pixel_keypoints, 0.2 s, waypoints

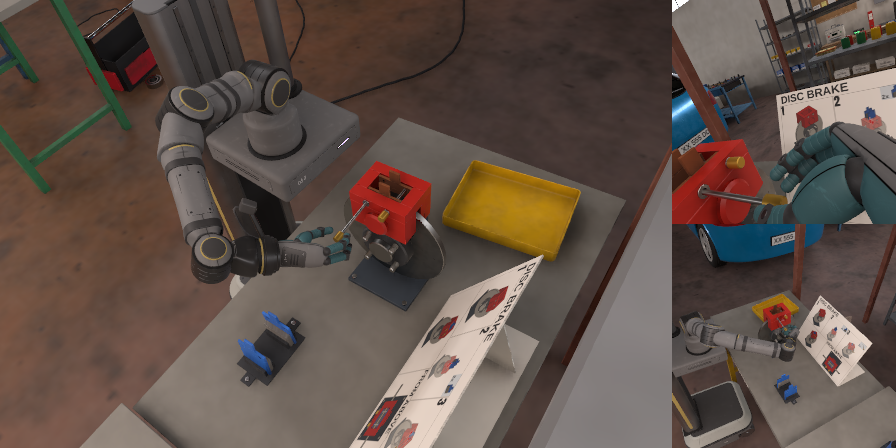R 0 20 917, 57 -35 74, 81 39 -44, 23, tips 13 22 105, 18 57 105, 4 57 105. Base. Camera 993, -12 -62 -77

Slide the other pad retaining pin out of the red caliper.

R458549481493501482510515485t500499499i499499500m499500500 B500499500
